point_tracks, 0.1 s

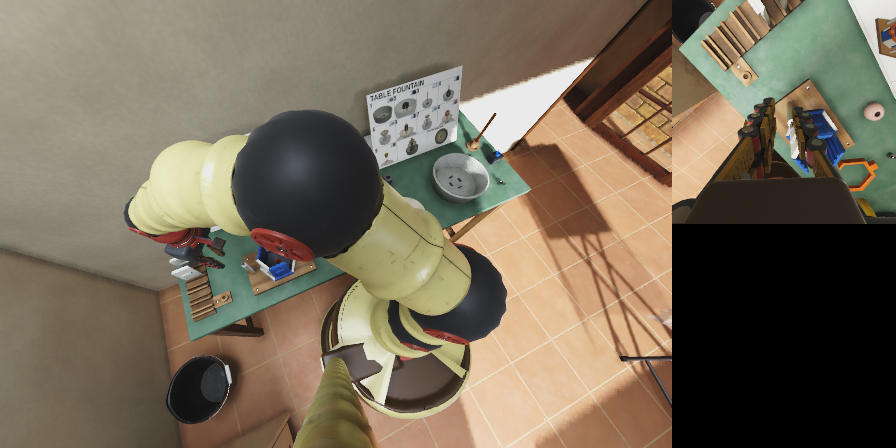R -337 96 718, 0 41 91, 19 -89 41, 21. Camera 903, 0 -42 -91
0: (194.6, 242.4, 0.609)
1: (213.0, 264.0, 0.710)
2: (218.6, 250.1, 0.726)

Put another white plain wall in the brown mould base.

0: (171.3, 243.3, 0.609)
1: (194.3, 265.0, 0.709)
2: (197.1, 250.9, 0.726)
